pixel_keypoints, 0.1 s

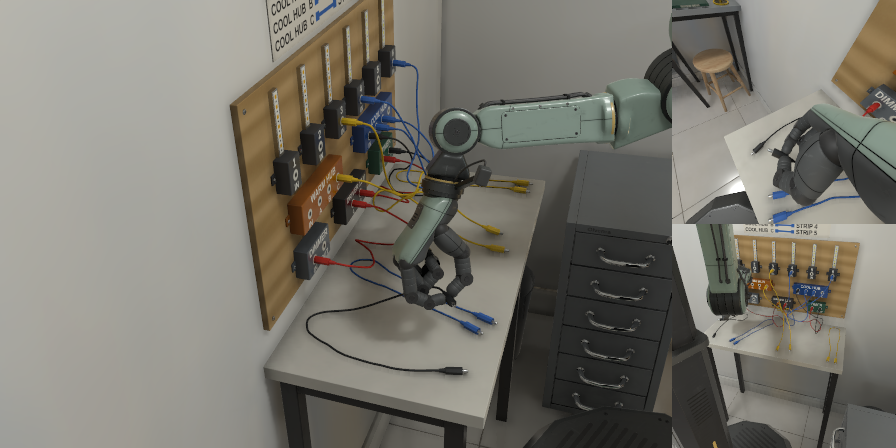R 176 119 1089, 45 86 22, -88 47 -1, 0, tips 22 45 128, 25 69 130, 8 54 75, -14 52 67. Base. Camera 780, -6 -85 -53

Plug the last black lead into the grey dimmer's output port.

R578500514613601502601607507t503518490i503482488m500500500r500500500 B500500500
